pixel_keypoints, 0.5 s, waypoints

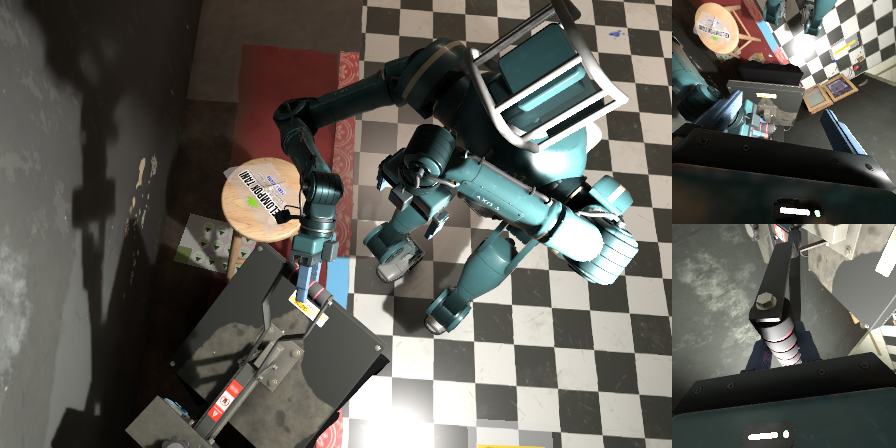R -58 134 1220, -17 96 21, 36 -14 92, 31. L 123 -28 1094, -5 37 93, 67 71 -24, 110. Camera 2289, 5 -37 -93

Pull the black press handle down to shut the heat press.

R498507601487590606490588582 L581430500595514500544436500
